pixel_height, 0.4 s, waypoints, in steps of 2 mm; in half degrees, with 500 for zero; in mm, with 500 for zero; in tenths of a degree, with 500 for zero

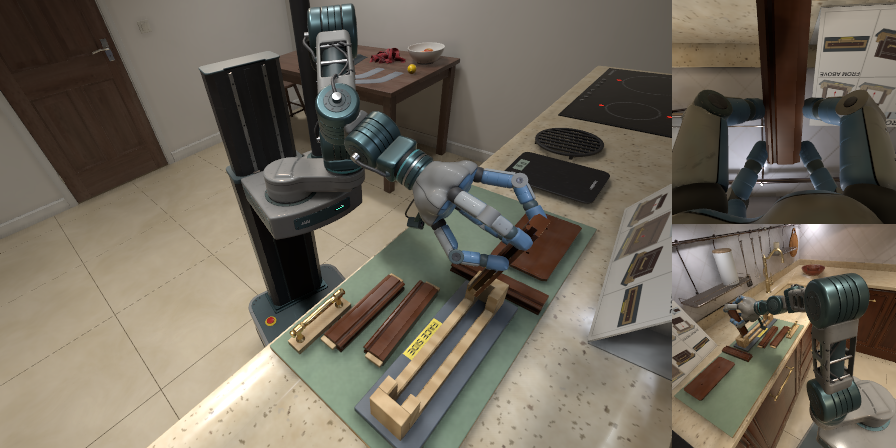R 218 346 361, 70 32 -64, 64 -67 37, 55, tips 0 -37 157, 38 0 157, 0 37 157, -37 0 157. Base. Camera 1500, -6 63 77, 100 9 0

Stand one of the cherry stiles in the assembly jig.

R517241576500500499485t500508498i487500496m500488496r512500496 B500500500
